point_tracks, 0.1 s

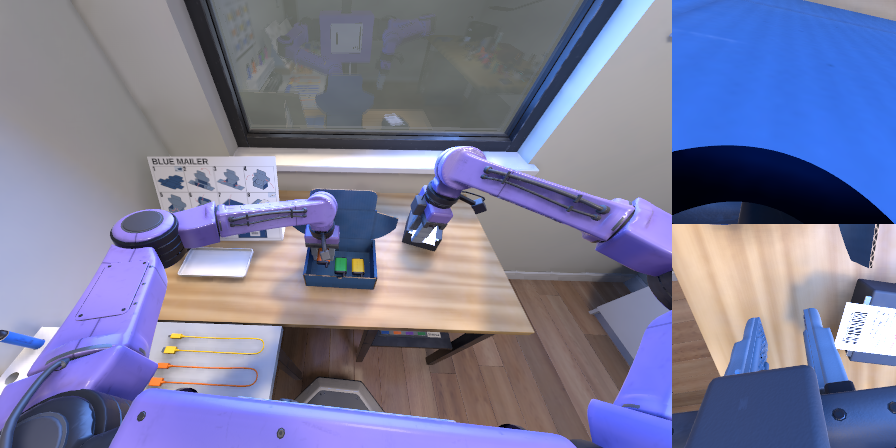R 215 22 598, -12 63 76, 4 -76 64, 32. L -39 98 712, 0 65 76, 100 4 -3, 41. Base. Head 5 50. Camera 684, 0 -64 -77
0: (436.7, 198.9, 0.506)
1: (417.4, 239.1, 0.581)
2: (413.8, 223.7, 0.614)
10: (321.2, 230.4, 0.621)
11: (332.4, 254.4, 0.711)
12: (313.3, 253.5, 0.713)
base: (0.000, 0.000, 0.000)
head: (0.088, 0.871)

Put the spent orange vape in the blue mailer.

0: (436.4, 198.9, 0.506)
1: (417.1, 239.0, 0.581)
2: (413.5, 223.7, 0.614)
10: (322.0, 241.4, 0.660)
11: (332.2, 262.6, 0.751)
12: (315.2, 261.8, 0.753)
head: (0.087, 0.873)
